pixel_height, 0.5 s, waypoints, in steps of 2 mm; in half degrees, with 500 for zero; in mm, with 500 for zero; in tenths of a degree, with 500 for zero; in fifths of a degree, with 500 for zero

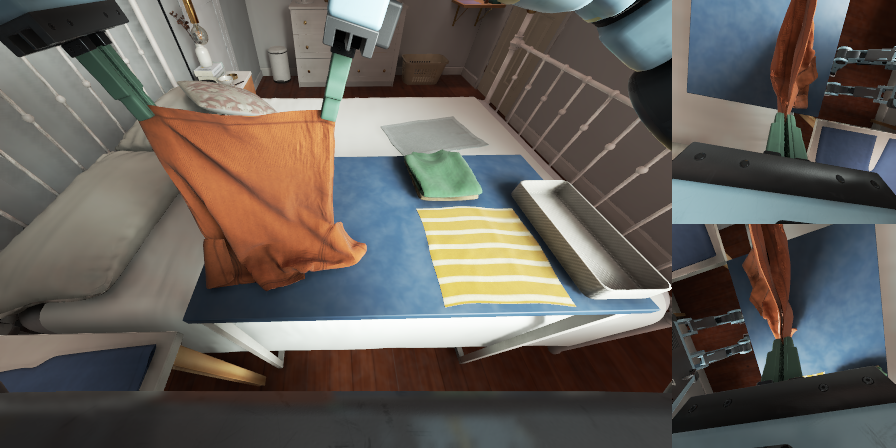R -8 135 301, -25 97 -4, 0 4 100, 3. L -252 134 300, 25 97 -4, 1 -4 -100, 3. Base. Head 0 52. Camera 1232, 0 78 62, 100 0 0

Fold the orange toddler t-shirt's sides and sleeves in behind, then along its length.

R329112549500500500501 L136112549500500500501 B513500500
